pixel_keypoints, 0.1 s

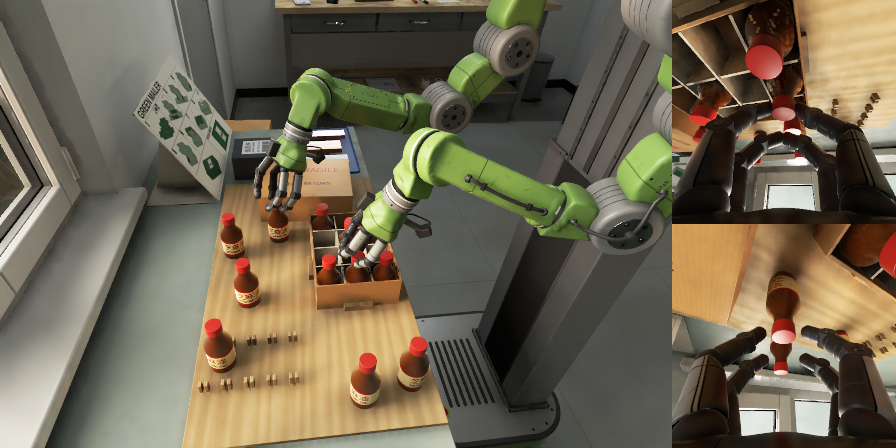R -146 -53 914, -40 84 36, 55 54 -64, 38, tips 18 -27 146, 18 27 147, -18 26 146, -18 -27 146. L 30 54 778, -48 62 62, -15 63 -76, 20, tips 18 17 146, 18 -19 146, -18 -6 142, -18 4 141. Base. Camera 1454, 1 -77 -64

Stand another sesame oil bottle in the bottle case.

R454391500430455498439472502t500500500i500500500m500500500r500500500 L549485505514550512516537498t500472485i500540477m500525485r500477486 B500500500
